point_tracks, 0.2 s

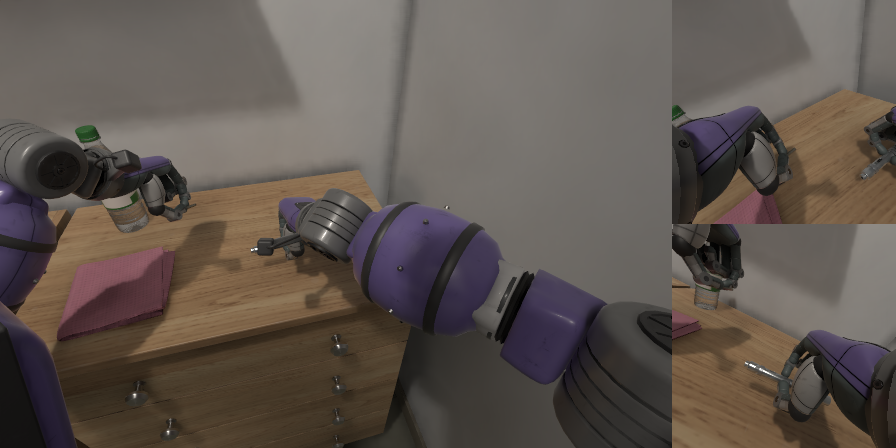R -88 36 583, -26 60 76, -25 -80 54, 1, tips 18 34 107, 19 55 109, 6 45 62, -10 42 56. L -251 -22 547, 30 64 71, 9 72 -69, 0, tips 18 -39 106, 19 -51 108, 6 -44 64, -10 -43 57. Camera 454, 0 -77 -64
0: (297.2, 199.4, 0.492)
1: (286.9, 248.3, 0.578)
2: (284.9, 238.4, 0.589)
3: (0.018, 0.034, 0.107)
4: (0.019, 0.055, 0.109)
5: (0.006, 0.045, 0.062)
6: (-0.010, 0.042, 0.056)
10: (132.1, 153.0, 0.462)
11: (183.7, 213.8, 0.540)
12: (186.4, 205.6, 0.554)
13: (0.018, -0.039, 0.106)
14: (0.019, -0.051, 0.108)
15: (0.006, -0.044, 0.064)
16: (-0.010, -0.043, 0.057)

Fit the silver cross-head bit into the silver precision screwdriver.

0: (301.6, 174.5, 0.475)
1: (290.6, 224.4, 0.566)
2: (288.3, 214.8, 0.576)
3: (0.019, 0.043, 0.102)
4: (0.021, 0.046, 0.102)
6: (-0.010, 0.043, 0.056)
10: (146.2, 143.2, 0.474)
11: (196.7, 208.3, 0.536)
12: (200.1, 201.4, 0.552)
13: (0.019, -0.047, 0.102)
14: (0.021, -0.043, 0.103)
15: (0.006, -0.045, 0.063)
16: (-0.010, -0.043, 0.056)
